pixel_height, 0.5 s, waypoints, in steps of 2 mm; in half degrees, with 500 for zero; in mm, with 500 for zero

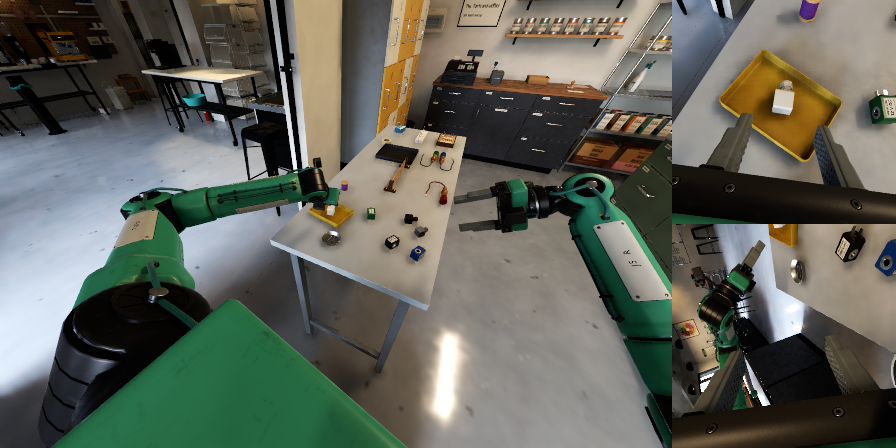R 307 345 425, -86 44 27, 42 90 -14, 75. L -34 475 651, 14 75 65, 98 0 -21, 59. Camera 1430, 0 66 75, 100 0 0

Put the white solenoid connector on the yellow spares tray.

R461213542500500500500 L324196496500500500517
